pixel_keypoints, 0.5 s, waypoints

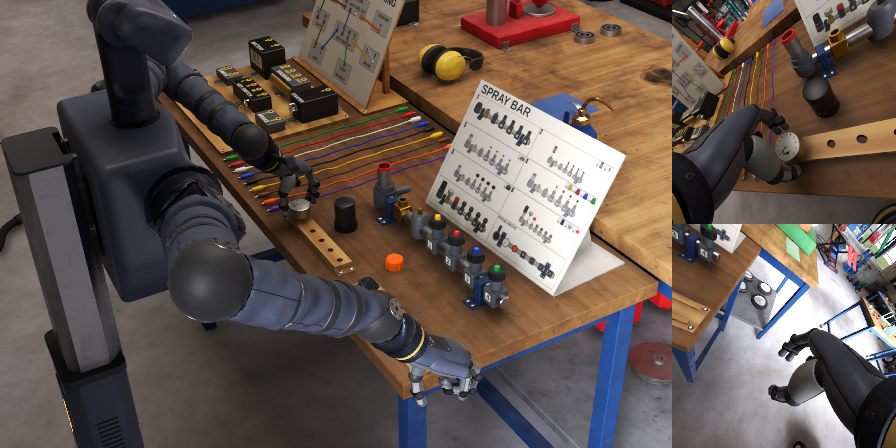R 162 260 1418, 5 83 56, 96 -20 21, 48, tips 15 15 125, 24 78 125, 6 78 126, -10 40 66, -21 39 59. L -82 -44 2032, 5 83 55, -68 43 -59, 60, tips 15 -9 124, 24 -84 125, 6 -85 126, -10 -40 66, -21 -39 60. Base. Camera 1985, -5 -83 -55

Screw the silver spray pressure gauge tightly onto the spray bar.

R605662500584759500623744500t500500500i500499500r500500500l500500500 L458399501451480503473461499t500494500i500505500m500505500r500500500l499500499 B500500500
